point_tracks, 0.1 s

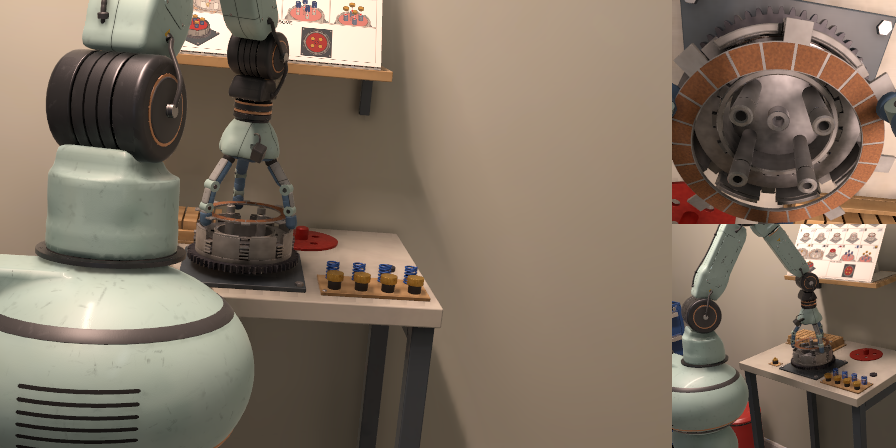R -148 -20 1441, -12 96 26, -95 -18 24, 132, tips 0 -81 146, 63 35 148, -61 33 149. Base. Camera 431, 9 -97 -24
0: (249.3, 136.8, 1.410)
1: (286.9, 219.5, 1.422)
2: (198.6, 202.3, 1.459)
3: (0.000, -0.081, 0.146)
4: (0.063, 0.035, 0.148)
5: (-0.061, 0.033, 0.149)
base: (0.000, 0.000, 0.000)

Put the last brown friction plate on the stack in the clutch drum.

0: (249.3, 136.7, 1.410)
1: (282.6, 218.5, 1.424)
2: (202.8, 203.0, 1.458)
3: (0.002, -0.071, 0.149)
4: (0.052, 0.026, 0.151)
5: (-0.056, 0.029, 0.150)
